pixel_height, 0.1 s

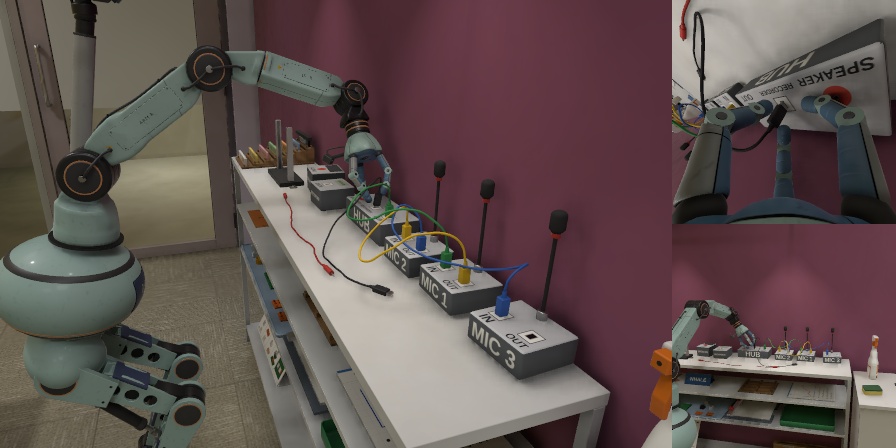R 88 336 1115, 20 83 -52, 71 24 67, 35, tips 0 -23 146, 27 16 148, -20 11 147. Base. Camera 424, 0 35 94, 100 0 0

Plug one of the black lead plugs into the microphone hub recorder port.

R372191090507500502493t500503499i494496498m504498498 B500500500
